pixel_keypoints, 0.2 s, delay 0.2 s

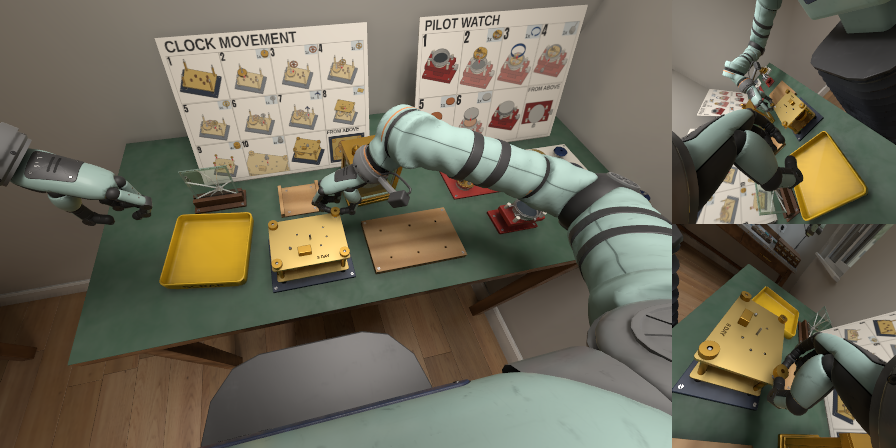R -2 -22 528, -5 61 79, -99 -14 5, 6, tips 14 26 90, 16 50 91, 6 37 53. L -286 -5 371, -2 52 85, -98 16 -12, 13, tips 14 -22 91, 14 -57 92, 6 -36 62. Base. Head -12 53. Camera 533, 2 -52 -86

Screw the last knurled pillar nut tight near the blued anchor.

R501415514502486511493484511t501505498i501495497m500500501 L215397500277496499306490501t501500500i500500500m500500499 B500500500
